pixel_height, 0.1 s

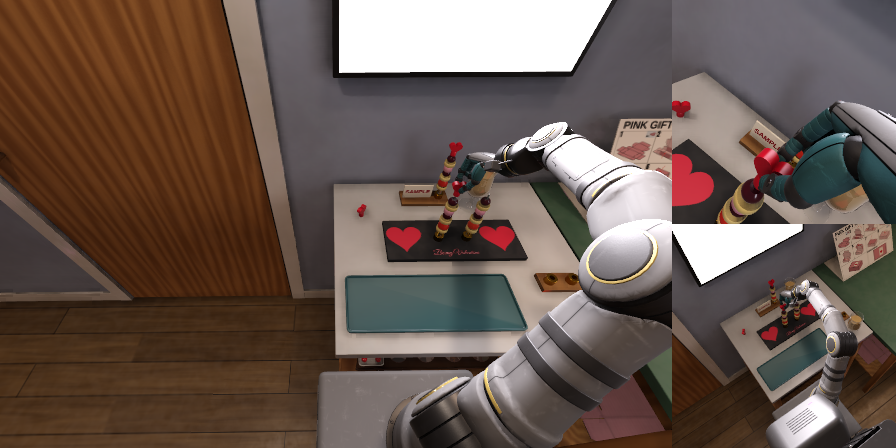R 292 482 528, -29 96 -4, -13 0 99, 3, tips 13 27 104, 14 48 106, 6 37 55. Base. Head -1 50. Camera 696, 0 76 65, 100 0 0

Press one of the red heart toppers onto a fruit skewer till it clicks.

R459187209500500500497t501506498i501493498m500500500 B500500500
